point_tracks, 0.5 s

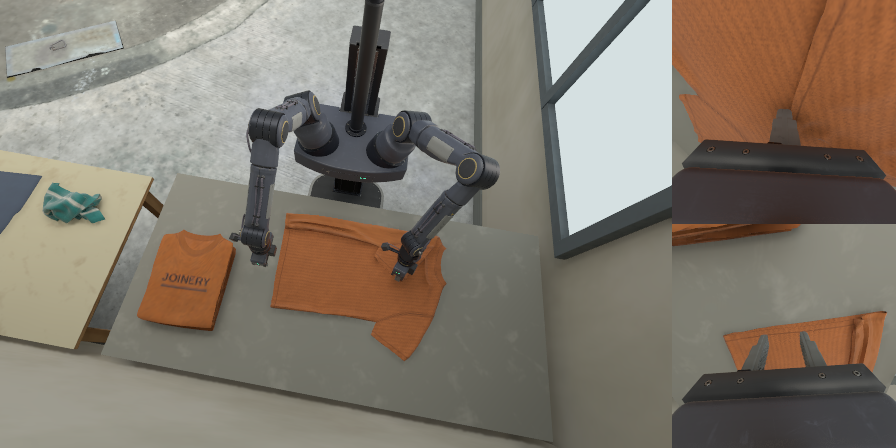R -251 118 1172, -4 38 93, 17 -91 38, 45. L 243 210 1265, -9 65 76, 53 -61 59, 0. Base. Camera 2069, 4 -38 -92
0: (260.1, 245.3, 1.061)
1: (263.5, 264.2, 1.160)
2: (268.0, 247.3, 1.184)
10: (404.8, 259.3, 1.174)
11: (398.2, 274.8, 1.271)
12: (396.0, 278.4, 1.259)
base: (0.000, 0.000, 0.000)

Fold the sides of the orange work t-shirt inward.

0: (260.2, 245.3, 1.061)
1: (263.5, 264.2, 1.160)
2: (268.0, 247.3, 1.184)
10: (406.9, 267.2, 1.116)
11: (399.9, 279.2, 1.220)
12: (397.5, 283.2, 1.210)
